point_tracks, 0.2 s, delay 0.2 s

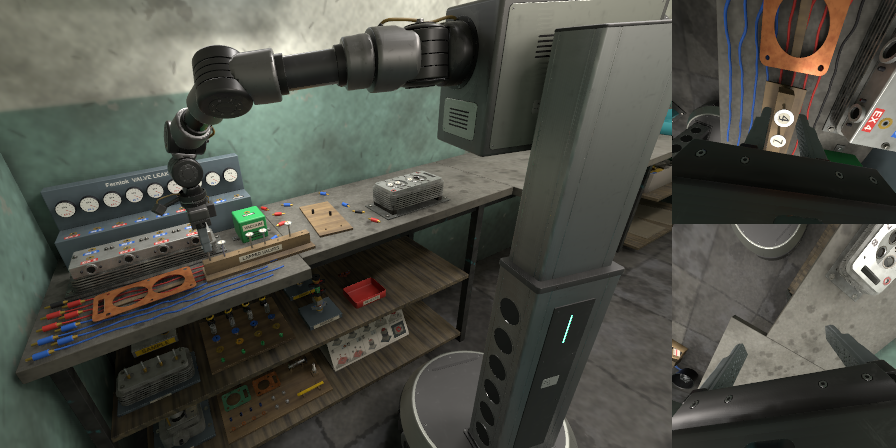R 588 -377 1184, 6 89 45, -97 -6 25, 110. L -355 54 916, 6 89 45, -48 -37 80, 36. Base. Camera 1341, -6 -89 -45
0: (507.6, 79.2, 1.130)
1: (522.2, 115.7, 1.168)
2: (482.0, 116.5, 1.200)
10: (193.4, 202.5, 0.862)
11: (202.9, 238.7, 0.938)
12: (206.4, 247.2, 0.894)
base: (0.000, 0.000, 0.000)

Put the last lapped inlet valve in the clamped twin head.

0: (507.5, 79.2, 1.130)
1: (522.1, 115.7, 1.168)
2: (481.9, 116.5, 1.200)
10: (193.5, 202.4, 0.862)
11: (204.0, 241.2, 0.925)
12: (205.4, 244.5, 0.908)
